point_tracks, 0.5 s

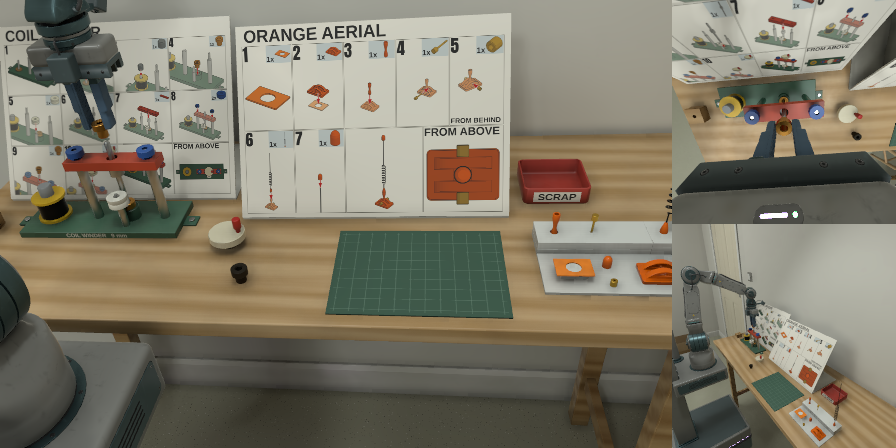R -353 -155 910, 9 80 60, 99 0 -15, 22. Camera 572, -9 -80 -59
0: (68.4, 39.8, 0.839)
1: (83.8, 119.1, 0.914)
2: (110.3, 118.2, 0.907)

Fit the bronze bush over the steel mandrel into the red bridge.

0: (75.7, 59.2, 0.856)
1: (97.0, 135.4, 0.929)
2: (109.5, 135.1, 0.925)
